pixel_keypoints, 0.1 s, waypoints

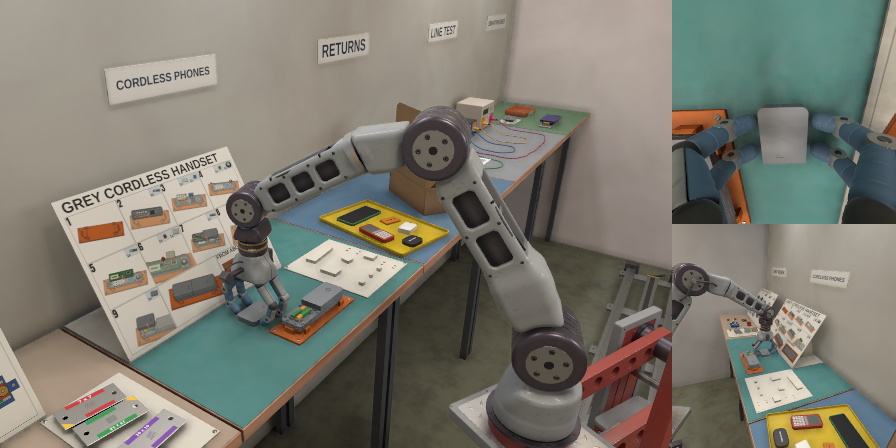R -170 190 1179, -2 91 41, -83 -24 50, 58, tips 18 -37 137, 18 37 137, -18 37 137, -18 -37 137. Base. Camera 1467, 2 -91 -41

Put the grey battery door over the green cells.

R417560500433642503407626500t500503495i500496495m500496495r500504495 B500500500
